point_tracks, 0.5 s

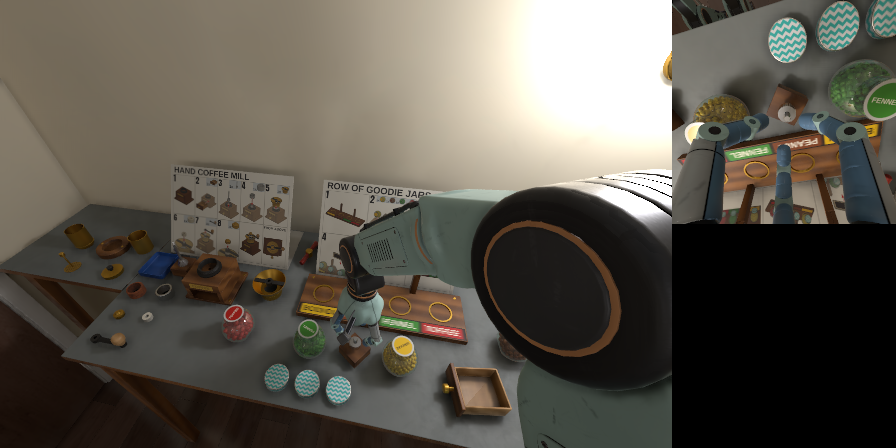R 51 246 650, 0 78 63, -58 -51 63, 40, tips 0 -28 147, 25 14 147, -25 14 146. Base. Camera 707, 0 -77 -64
0: (360.2, 298.2, 0.575)
1: (365.9, 340.3, 0.631)
2: (349.2, 320.5, 0.669)
3: (0.000, -0.028, 0.147)
4: (0.025, 0.014, 0.147)
5: (-0.025, 0.014, 0.146)
base: (0.000, 0.000, 0.000)

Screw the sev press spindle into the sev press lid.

0: (357.0, 305.9, 0.591)
1: (362.9, 345.8, 0.648)
2: (346.6, 326.3, 0.686)
